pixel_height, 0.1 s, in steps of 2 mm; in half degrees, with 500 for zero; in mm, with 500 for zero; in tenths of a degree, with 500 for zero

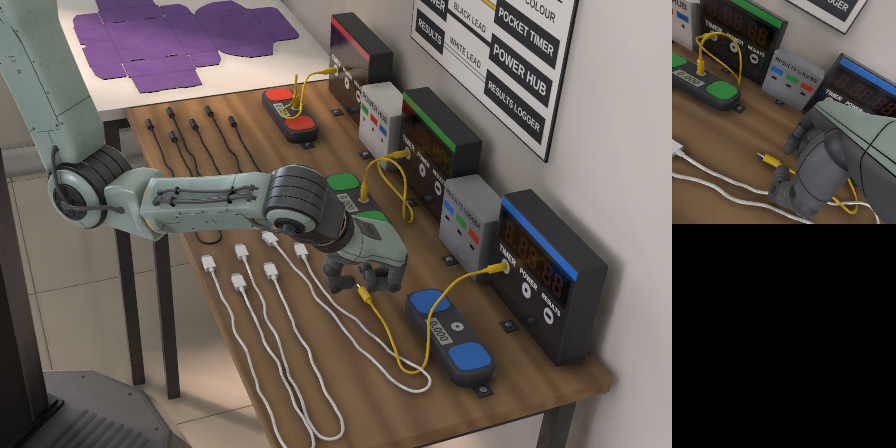R 72 884 1107, -5 98 18, 93 -2 37, 9, tips 23 36 129, 23 77 130, 8 52 89, -14 48 80. Base. Camera 1702, 2 57 82, 100 -4 0

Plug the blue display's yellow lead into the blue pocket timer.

R358288408518507509499t500500500i500501500m500500500r500500500 B500500500
